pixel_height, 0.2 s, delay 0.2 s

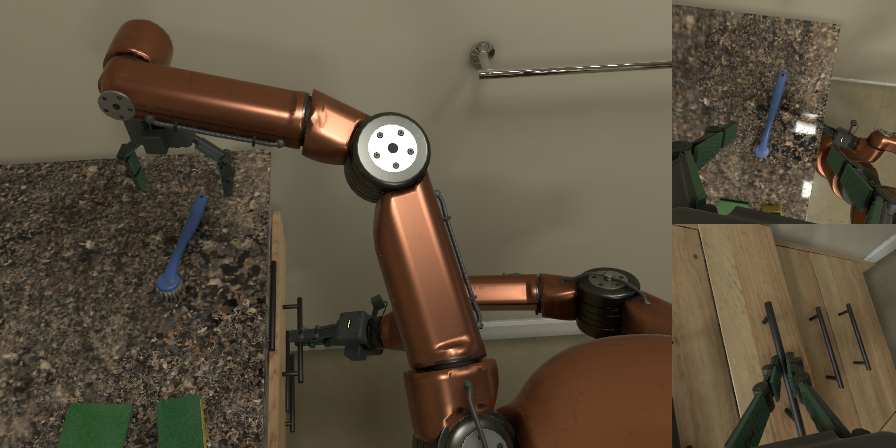R -118 1177 635, -85 49 22, 50 86 2, 11. L -281 763 697, 0 100 0, 99 0 -11, 138. Camera 1215, -3 78 63, 100 4 0

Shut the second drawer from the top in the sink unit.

R287338037500500500489 L184187452500500500500
